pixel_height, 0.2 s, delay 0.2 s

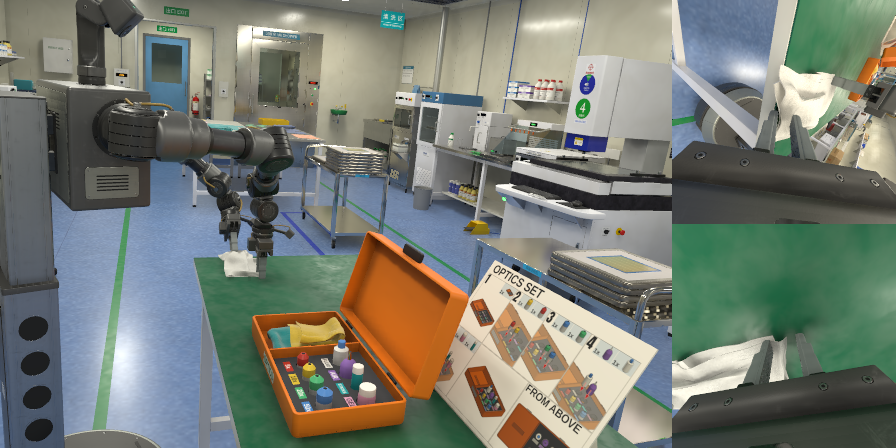R -188 592 1632, 0 100 0, 32 0 -95, 33. L -306 585 1818, 24 64 -73, 21 -77 -61, 19. Base. Camera 607, 2 25 97, 100 -9 0

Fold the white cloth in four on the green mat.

R260272015 L233250019500500500488 B500500500
